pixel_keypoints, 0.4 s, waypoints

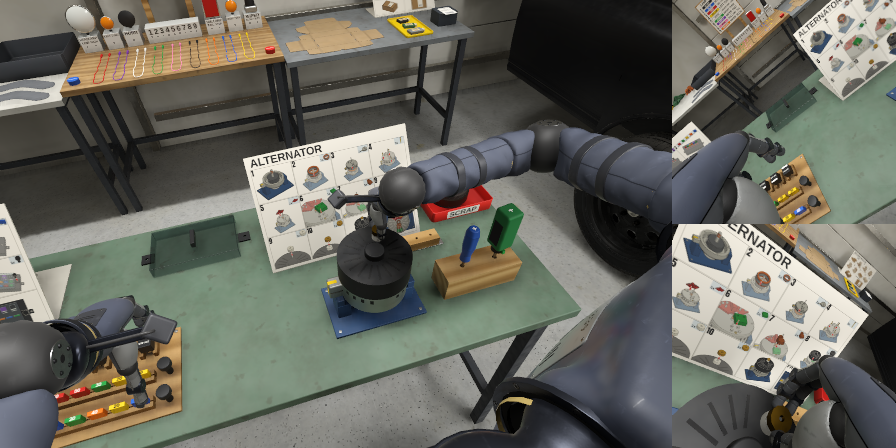R 89 10 818, 4 70 71, -7 -71 70, 18, tips 11 31 124, 24 63 124, 6 64 125, -10 43 56, -22 42 51. L -260 176 519, 5 70 71, 28 68 -68, 96, tips 15 12 123, 24 -106 124, 6 -106 125, -10 -40 66, -22 -39 59. Base. Camera 804, -4 -70 -71

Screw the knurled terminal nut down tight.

R542440501540509508541498495t512530488i498488496m500487494r500500500l500500500 L264620502304755502309639502t500499500i500500500m500499500r500500499l501501499 B500500500
